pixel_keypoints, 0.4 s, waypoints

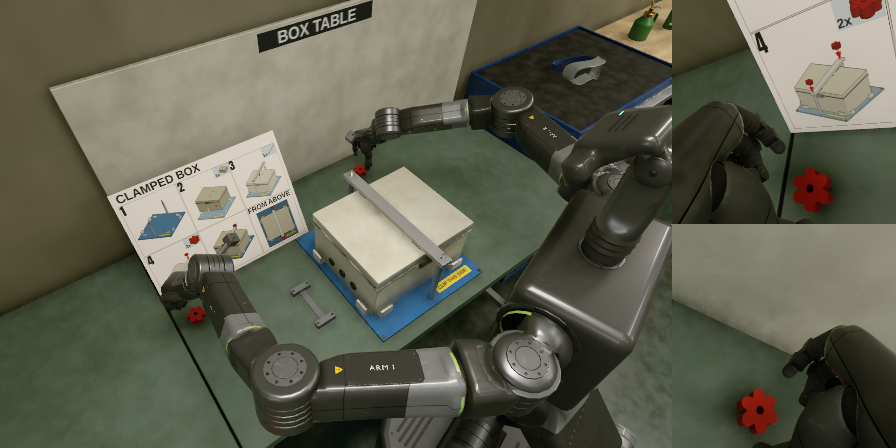R 80 -201 1349, -1 67 74, -41 -68 61, 42, tips 15 8 124, 15 86 126, 6 43 74, -10 40 66, -22 39 60. L -330 180 997, -1 66 75, 93 27 -23, 42, tips 15 -8 124, 15 -86 125, 6 -44 74, -10 -40 66, -22 -39 60. Base. Camera 943, 1 -66 -75

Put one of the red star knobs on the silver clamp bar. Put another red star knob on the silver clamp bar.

R525361510528417508518397512t500500500i500500500m500500500r500500500l500500501 L342581516369629516343619514t500500500m500500500r500500499l500500500 B500500500
